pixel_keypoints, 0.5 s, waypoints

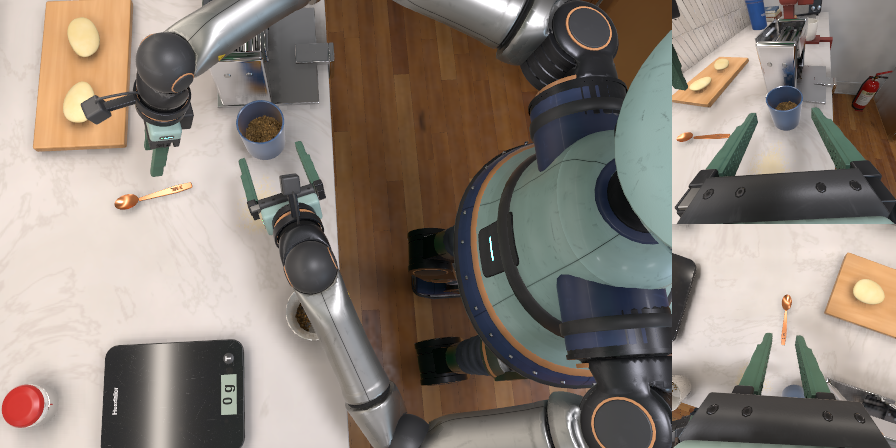R -273 -101 868, -34 37 86, -29 -91 28, 34. L -99 -102 902, -29 -69 66, 95 -31 9, 80. Camera 962, 1 -26 -96

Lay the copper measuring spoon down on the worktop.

R320320468319412472312364472 L454479495466386495405414495
